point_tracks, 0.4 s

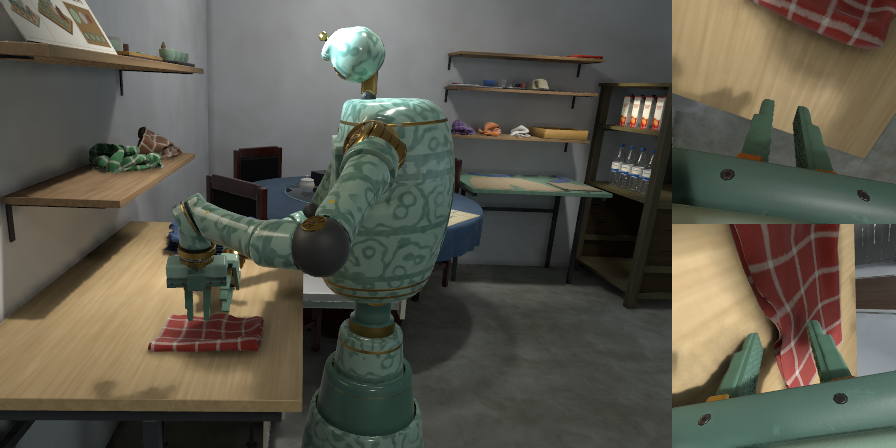R -292 205 1339, -2 76 -65, 6 -65 -76, 44. L -277 179 1028, -8 92 39, 98 0 22, 20. Base. Camera 1397, 5 -96 -26
0: (230.7, 264.0, 1.417)
1: (225.0, 307.6, 1.363)
2: (222.4, 294.7, 1.314)
10: (196.1, 259.2, 0.981)
11: (207.8, 311.8, 1.032)
12: (187.2, 312.6, 1.023)
base: (0.000, 0.000, 0.000)

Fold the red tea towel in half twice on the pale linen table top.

0: (229.6, 267.2, 1.397)
1: (223.7, 311.4, 1.343)
2: (221.2, 298.8, 1.295)
10: (196.0, 259.1, 0.981)
11: (207.7, 311.7, 1.032)
12: (187.1, 312.6, 1.023)
